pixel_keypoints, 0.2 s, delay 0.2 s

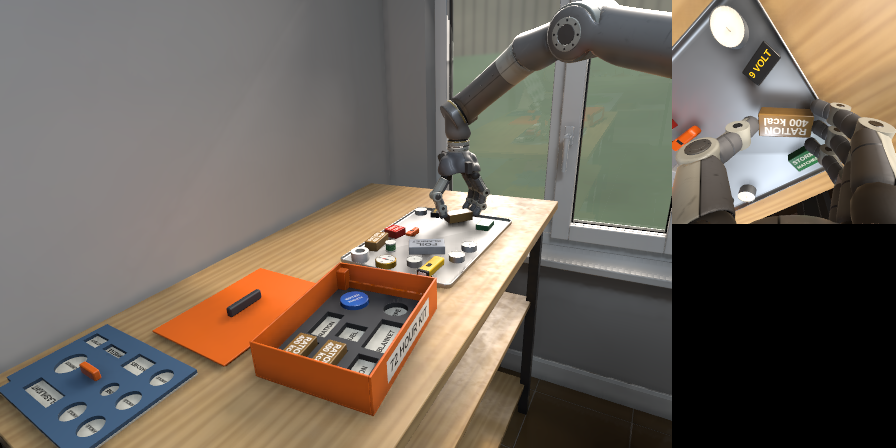R 358 -44 1275, 9 93 35, 97 -17 20, 71, tips 0 -46 175, 30 43 178, 0 48 178, -30 43 178. Base. Camera 484, -9 -93 -35

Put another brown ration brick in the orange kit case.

R616411446603477446627471449t500501500i500500500m500495500r500500500
